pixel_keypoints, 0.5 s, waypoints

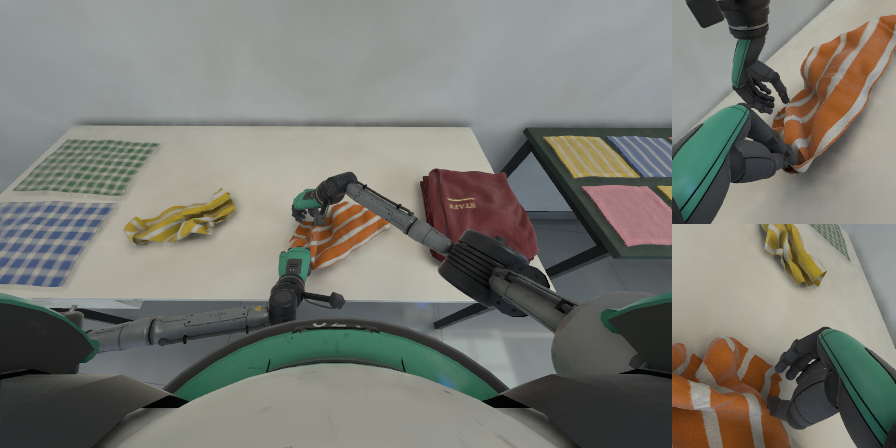R -91 -11 720, -1 53 85, -94 -29 18, 28, tips 14 25 124, 22 68 126, 3 68 126, -13 67 122, -27 70 109. L -84 115 632, -1 27 96, 0 96 -27, 0, tips 10 -49 123, 21 -46 124, 6 -56 129, -13 -47 122, -27 -49 109. Base. Head 0 56. Camera 1421, 0 -54 -84

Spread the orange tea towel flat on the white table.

R467464515477501514466496511t501502501i499499500m500499500r500500500l500499500 L463552500t509467482i498516491m499519490r500500500l500499500 B500500500 E500500
